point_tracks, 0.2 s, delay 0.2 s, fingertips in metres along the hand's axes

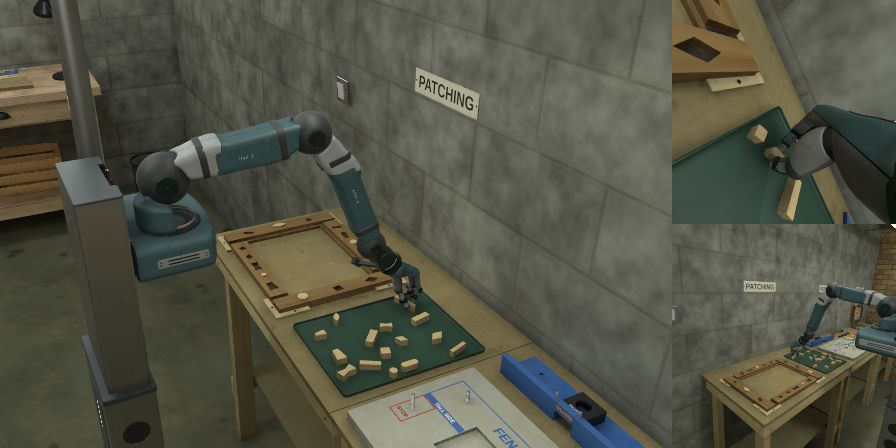R 203 214 1882, 18 95 25, 76 -29 58, 3, tips 15 34 125, 16 59 126, 6 44 69. Base. Camera 1073, 0 -89 -46
0: (402.3, 260.1, 1.853)
1: (406.1, 302.6, 1.876)
2: (411.9, 299.6, 1.889)
3 thumb: (0.015, 0.034, 0.125)
4 index: (0.016, 0.059, 0.126)
5 middle: (0.006, 0.044, 0.069)
base: (0.000, 0.000, 0.000)

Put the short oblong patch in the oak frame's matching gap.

0: (400.2, 257.3, 1.851)
1: (406.5, 299.8, 1.872)
2: (411.3, 297.0, 1.885)
3 thumb: (0.015, 0.038, 0.124)
4 index: (0.017, 0.054, 0.125)
base: (0.000, 0.000, 0.001)
